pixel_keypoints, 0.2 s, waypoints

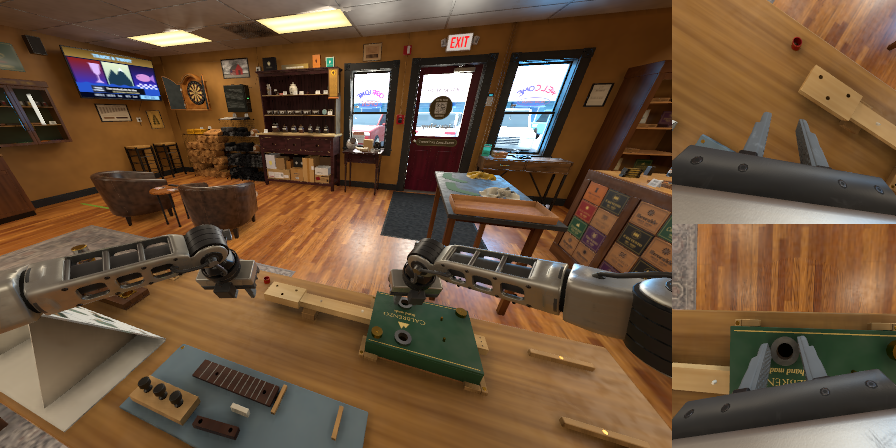R 187 204 604, 2 66 75, 100 3 -6, 37. L -231 171 560, -1 63 78, 100 -2 2, 35. Base. Camera 514, 0 -90 -44

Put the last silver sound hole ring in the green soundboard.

R579581503559611501576613502 L389567501 B500500500
